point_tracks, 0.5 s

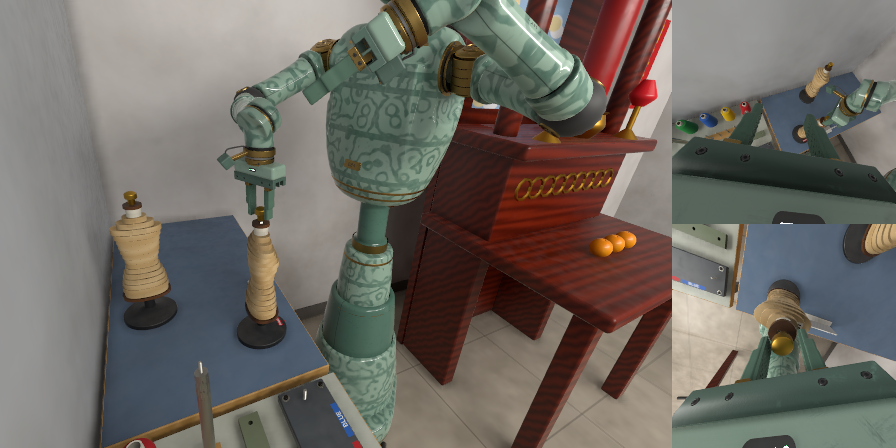R -178 -29 802, -8 91 42, -87 -27 41, 38. L -26 -183 469, -81 50 29, 7 -42 91, 58. Base. Camera 1485, 8 -91 -42
0: (258.7, 160.7, 0.752)
1: (269.1, 213.9, 0.790)
2: (249.8, 207.7, 0.814)
10: (391.1, 32.3, 0.434)
11: (319.1, 88.6, 0.504)
12: (312.6, 92.2, 0.433)
base: (0.000, 0.000, 0.000)

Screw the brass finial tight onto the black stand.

0: (258.5, 160.6, 0.752)
1: (270.9, 209.0, 0.816)
2: (247.1, 212.2, 0.788)
10: (391.1, 32.3, 0.434)
11: (319.1, 88.6, 0.504)
12: (312.6, 92.2, 0.434)
